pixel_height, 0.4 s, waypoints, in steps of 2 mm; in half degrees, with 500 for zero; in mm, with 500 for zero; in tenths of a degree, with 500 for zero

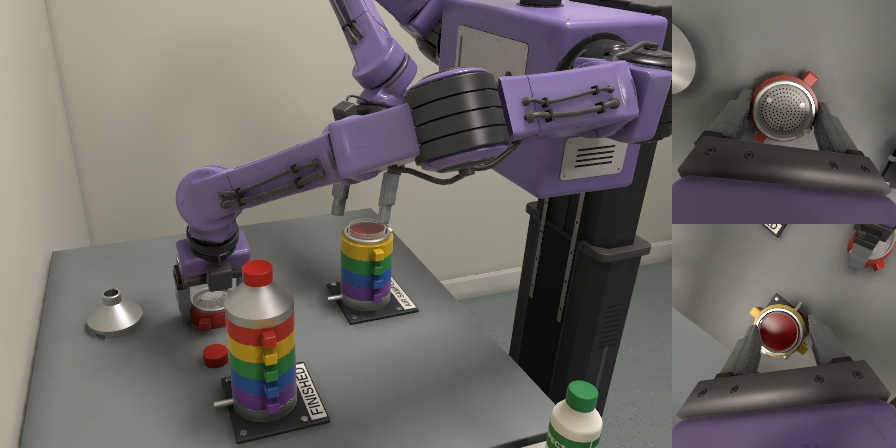R 38 380 833, -16 92 -36, -92 0 40, 61. L -181 512 789, -11 95 28, 92 0 38, 77. Base. Camera 1331, 0 43 90, 100 0 0

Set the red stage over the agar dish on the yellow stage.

R303200474498520501489 L221284425500499500494 B500500500
